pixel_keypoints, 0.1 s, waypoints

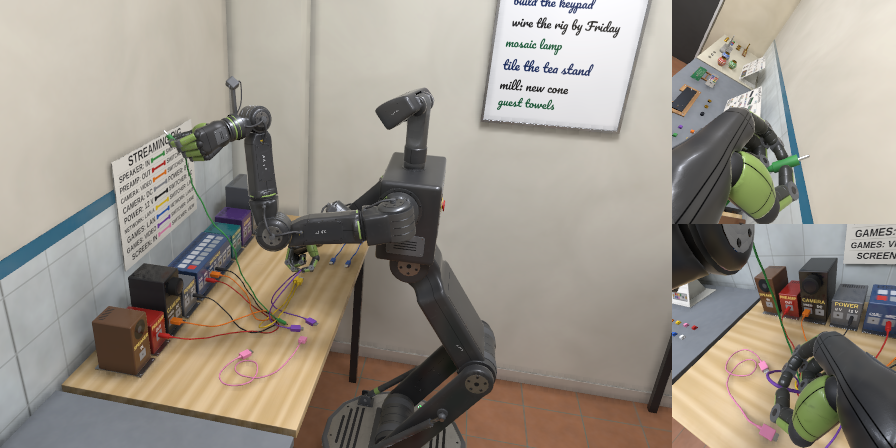R -104 144 1676, -4 94 -35, -100 -3 2, 0, tips 18 36 106, 20 50 108, 6 45 64, -10 43 57, -22 42 51. L -390 -189 1374, -98 21 5, -5 -43 90, 0, tips 18 -34 106, 19 -54 108, 7 -45 63, -10 -43 56, -22 -41 51. Base. Camera 1826, 4 -91 -42

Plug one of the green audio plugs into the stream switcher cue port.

R465515499466574500459574500t500504498i500495496m500500500r500500500l500500500 L394342503345355502344358507t502482490i504519487m500501501r500501500l500500500 B499500500
